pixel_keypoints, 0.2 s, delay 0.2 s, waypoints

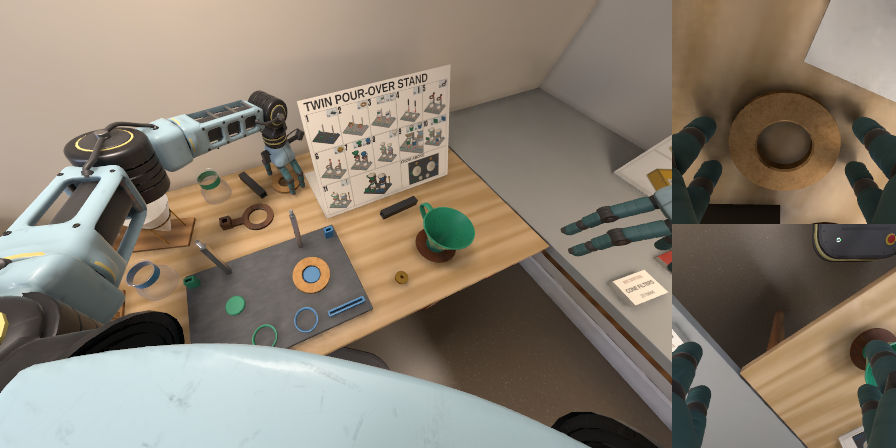R 432 34 350, 0 54 84, -98 -17 11, 112, tips 19 -66 131, 19 66 131, -19 66 131, -19 -66 131. L -156 -143 722, 0 54 84, 72 59 -37, 96, tips 19 56 131, 19 -56 131, -19 -56 131, -19 56 131. Base. Head 12 57. Camera 1335, 0 -54 -84

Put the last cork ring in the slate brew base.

R881455499835544499737520500r500500500 L441385511462448506437418511t500501500i500500500m500500500r500501500 B501500500
